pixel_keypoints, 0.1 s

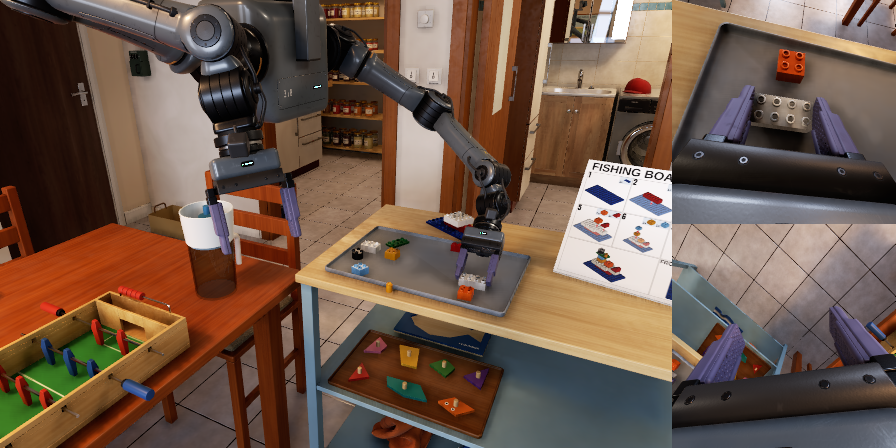R -111 19 705, 20 97 13, -92 23 -31, 94. L 333 127 1155, -35 85 -40, -88 -16 44, 62. Base. Camera 591, -2 -92 -38

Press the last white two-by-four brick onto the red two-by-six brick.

L647501500621560499651569503 B500500500
